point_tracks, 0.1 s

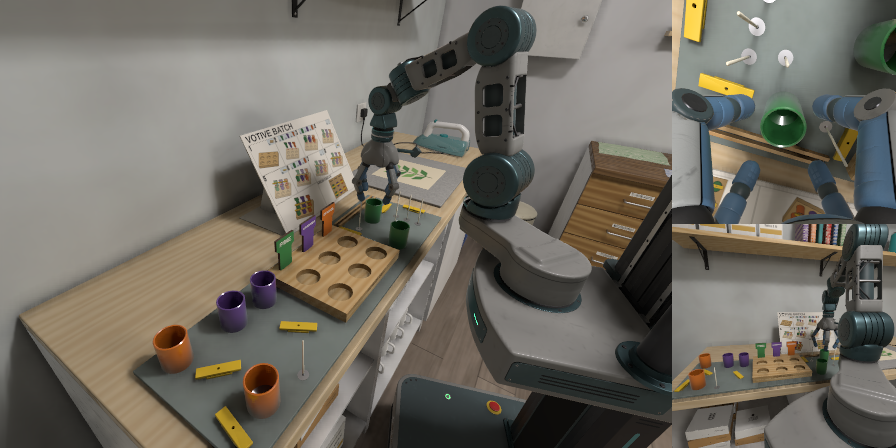R 117 -94 966, -5 86 51, -84 24 -48, 80, tips 0 -50 157, 49 0 158, 0 49 157, -49 0 157. Camera 520, 5 -85 -52
0: (379.2, 152.3, 0.904)
1: (387.4, 188.2, 0.990)
2: (361.0, 194.8, 0.941)
3: (0.000, -0.050, 0.157)
4: (0.049, 0.000, 0.158)
5: (0.000, 0.049, 0.157)
6: (-0.049, 0.000, 0.157)

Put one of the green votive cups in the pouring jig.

0: (378.9, 154.0, 0.906)
1: (386.9, 189.7, 0.991)
2: (361.0, 196.3, 0.944)
3: (0.000, -0.047, 0.157)
4: (0.047, 0.000, 0.157)
5: (0.000, 0.047, 0.157)
6: (-0.047, 0.000, 0.157)
